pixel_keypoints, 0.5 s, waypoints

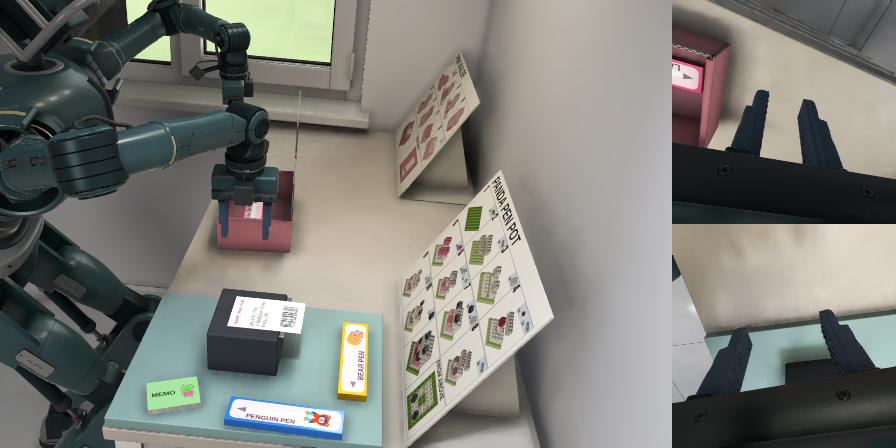R -163 12 1176, -8 85 52, 100 5 6, 62. L -242 -233 1551, -7 85 52, -10 -52 85, 28. Base. Camera 1534, 8 -86 -51

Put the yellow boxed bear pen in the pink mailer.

R493501385462591393512598390 L397279500 B500500500
